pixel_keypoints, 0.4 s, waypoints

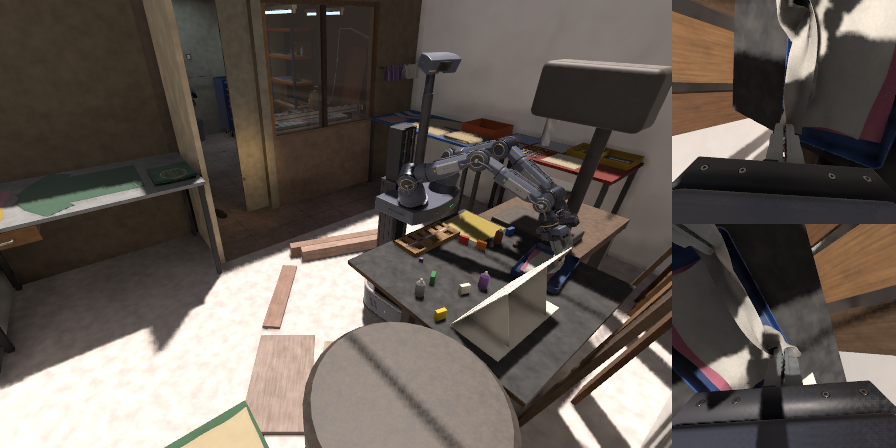R 929 124 1409, 35 93 10, 27 1 -96, 2. L 1039 79 1508, 35 93 10, -58 13 81, 2. Base. Camera 1759, 0 -86 -51

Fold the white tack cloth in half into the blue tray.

R713505500718544504724545495 L722491502729527498732528504 B500500500
